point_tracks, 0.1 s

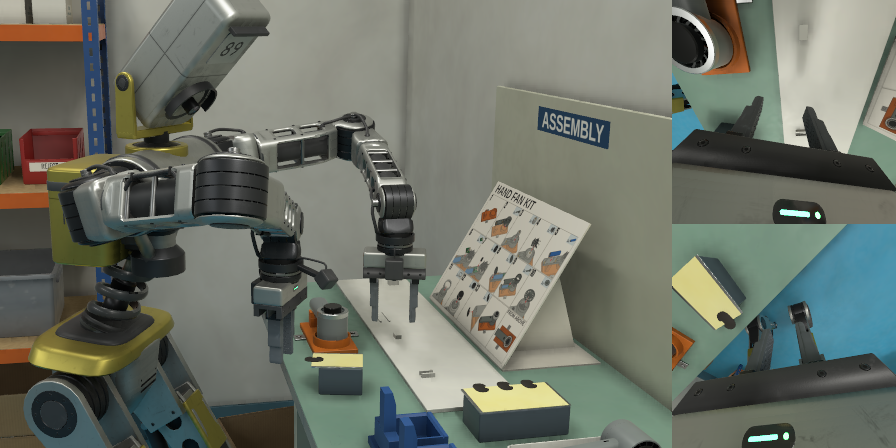R -86 201 1378, -1 97 23, -32 22 -92, 32. L 105 164 1583, -1 97 22, 100 2 -8, 56. Base. Camera 604, 1 -97 -23
0: (280.1, 277.0, 1.350)
1: (286.6, 344.0, 1.402)
2: (274.3, 355.6, 1.353)
10: (394.0, 249.4, 1.556)
11: (413.7, 313.9, 1.579)
12: (371.6, 312.5, 1.586)
base: (0.000, 0.000, 0.000)

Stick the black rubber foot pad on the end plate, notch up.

0: (279.8, 276.9, 1.350)
1: (286.4, 343.8, 1.402)
2: (274.1, 355.5, 1.354)
10: (393.8, 249.2, 1.555)
11: (413.6, 313.8, 1.579)
12: (371.5, 312.4, 1.586)
base: (0.000, 0.000, 0.111)
